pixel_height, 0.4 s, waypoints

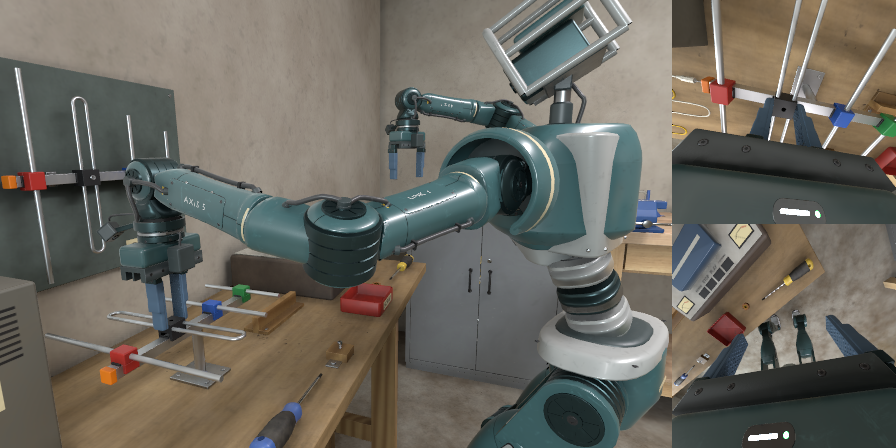R 206 61 1131, 0 100 0, 75 0 67, 110. L -257 239 553, 1 100 0, 38 0 93, 29. Base. Camera 366, 0 18 98, 100 2 0

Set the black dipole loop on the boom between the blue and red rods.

R406173305 L170320119500500500471 B500500500
